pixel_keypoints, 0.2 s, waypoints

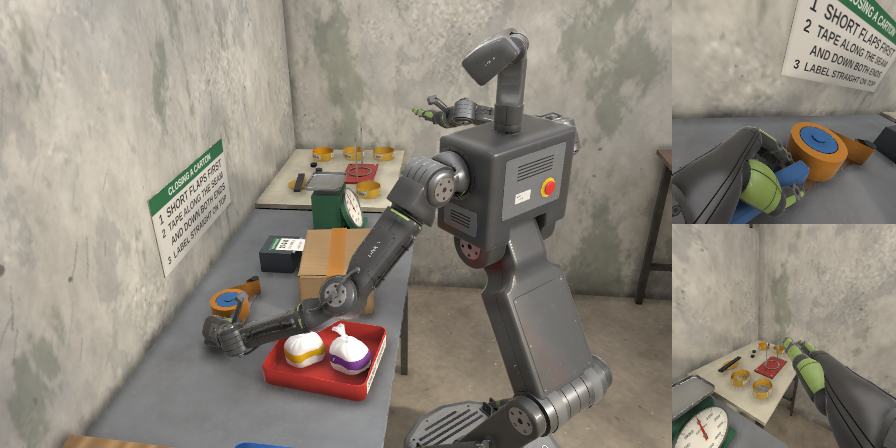R 275 -298 1901, -53 61 59, 1 -69 72, 29, tips 55 104 74, 26 143 97, 4 154 102, -18 145 97, -40 123 85. L -294 280 1564, 23 19 96, 95 17 -26, 17, tips 22 -19 125, 24 -53 124, 5 -49 121, -11 -41 107, -24 -27 92. Base. Camera 959, -5 -89 -45

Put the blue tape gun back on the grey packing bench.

R603328500581372502580361498t500500500i500500500m500500500r500499501l500500500 L375650500402654500387648501t499503500i501497500m500497500r499497501l499498501 B500500500
